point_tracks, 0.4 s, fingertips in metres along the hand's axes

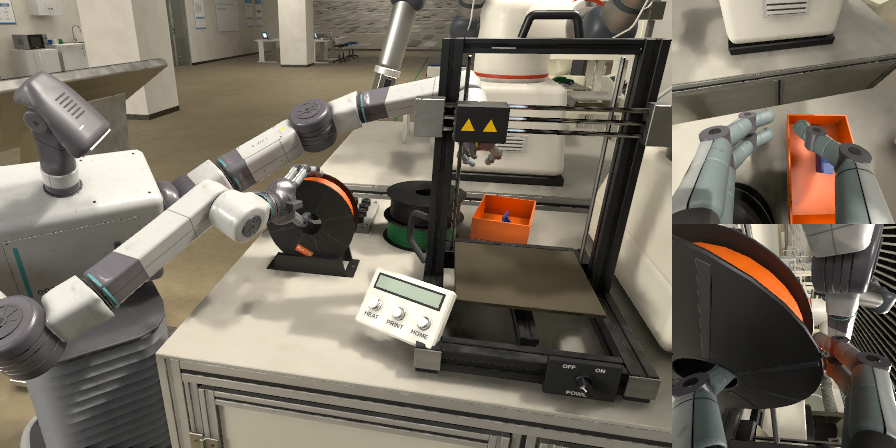R -50 -73 1069, 54 -26 80, 1 -95 -31, 65, tips 0 -44 145, 12 39 147, -12 37 147. L 389 -173 1312, 35 36 87, 89 17 -43, 22, tips 0 20 145, 12 -19 146, -12 -19 147. Camera 529, 0 -92 -39
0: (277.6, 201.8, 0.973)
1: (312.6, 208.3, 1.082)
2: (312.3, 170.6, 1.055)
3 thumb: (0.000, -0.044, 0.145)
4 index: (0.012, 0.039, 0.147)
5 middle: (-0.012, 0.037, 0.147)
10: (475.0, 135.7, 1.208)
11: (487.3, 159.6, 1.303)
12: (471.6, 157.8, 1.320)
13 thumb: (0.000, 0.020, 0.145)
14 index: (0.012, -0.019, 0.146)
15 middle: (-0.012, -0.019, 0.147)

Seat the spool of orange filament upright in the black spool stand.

0: (277.9, 200.8, 0.971)
1: (312.8, 204.4, 1.078)
2: (312.7, 173.2, 1.057)
3 thumb: (0.000, -0.013, 0.138)
4 index: (0.012, 0.015, 0.141)
5 middle: (-0.012, 0.014, 0.142)
10: (475.3, 136.1, 1.208)
11: (487.5, 160.0, 1.303)
12: (471.9, 158.1, 1.320)
15 middle: (-0.012, -0.019, 0.146)
